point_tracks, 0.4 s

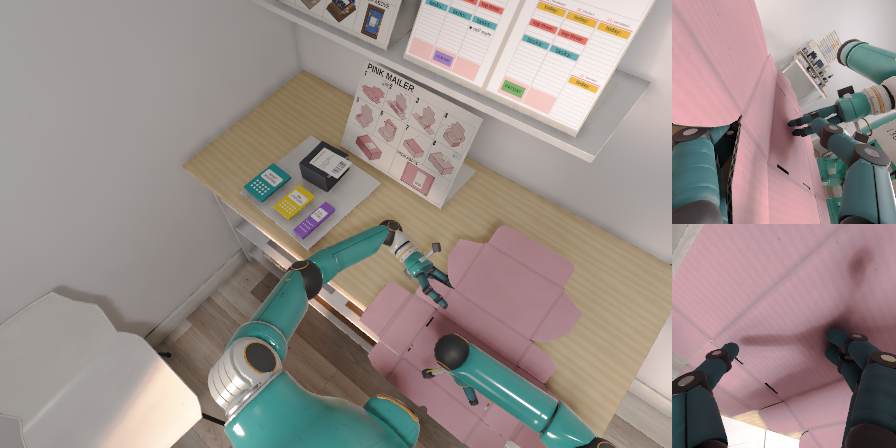R 311 369 1119, 33 47 82, -23 -80 56, 97, tips 0 -60 145, 12 55 145, -12 55 147. L 288 194 1184, 60 73 -33, -54 7 -84, 65, tips 0 40 146, 12 -45 147, -12 -40 147. Base. Camera 1190, -9 -54 -84
0: (457.7, 363.9, 1.021)
1: (472.7, 399.5, 1.086)
2: (454.3, 351.8, 1.151)
3: (0.000, -0.060, 0.145)
4: (0.012, 0.055, 0.145)
5: (-0.012, 0.055, 0.147)
10: (416.1, 263.2, 1.224)
11: (441.2, 301.9, 1.149)
12: (452.4, 295.1, 1.220)
13: (0.000, 0.040, 0.146)
14: (0.012, -0.045, 0.147)
15: (-0.012, -0.040, 0.147)
base: (0.000, 0.000, 0.000)

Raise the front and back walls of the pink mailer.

0: (459.0, 367.4, 1.033)
1: (485.4, 396.4, 1.095)
2: (454.4, 353.2, 1.165)
3: (0.000, -0.059, 0.145)
4: (0.012, 0.061, 0.148)
5: (-0.012, 0.057, 0.147)
10: (416.5, 262.5, 1.224)
11: (442.8, 300.6, 1.155)
12: (451.9, 295.0, 1.212)
13: (0.000, 0.041, 0.145)
14: (0.012, -0.031, 0.146)
15: (-0.012, -0.039, 0.147)
